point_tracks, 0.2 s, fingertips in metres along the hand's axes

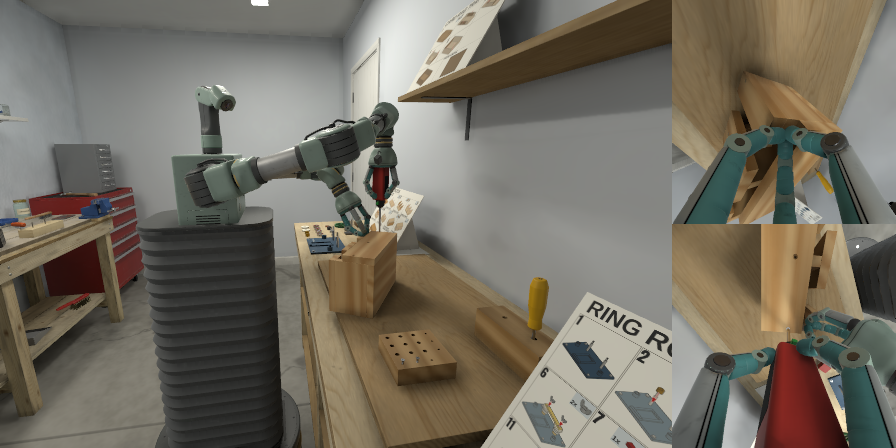R 151 -95 1057, 2 97 22, -68 -15 72, 33, tips 0 -18 144, 27 9 143, -24 13 145. L 94 29 1101, 48 88 -4, 77 -39 50, 0, tips 0 9 146, 5 -3 144, -8 -3 146. Base. Camera 462, -1 -97 -22
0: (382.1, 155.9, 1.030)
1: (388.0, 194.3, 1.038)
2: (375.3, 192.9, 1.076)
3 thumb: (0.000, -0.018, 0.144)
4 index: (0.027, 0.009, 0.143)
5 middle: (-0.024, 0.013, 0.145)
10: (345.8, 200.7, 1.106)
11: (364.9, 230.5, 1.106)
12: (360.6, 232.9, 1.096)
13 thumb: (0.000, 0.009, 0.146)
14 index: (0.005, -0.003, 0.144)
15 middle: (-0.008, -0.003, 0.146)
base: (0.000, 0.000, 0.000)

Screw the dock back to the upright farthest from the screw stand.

0: (382.5, 159.8, 1.033)
1: (385.9, 198.0, 1.044)
2: (376.9, 196.8, 1.072)
3 thumb: (0.000, 0.017, 0.117)
4 index: (-0.015, -0.008, 0.112)
5 middle: (0.022, -0.013, 0.102)
10: (346.2, 201.3, 1.106)
11: (365.1, 231.2, 1.107)
12: (360.8, 233.6, 1.097)
13 thumb: (0.000, 0.007, 0.145)
14 index: (0.004, -0.003, 0.144)
15 middle: (-0.005, -0.001, 0.144)
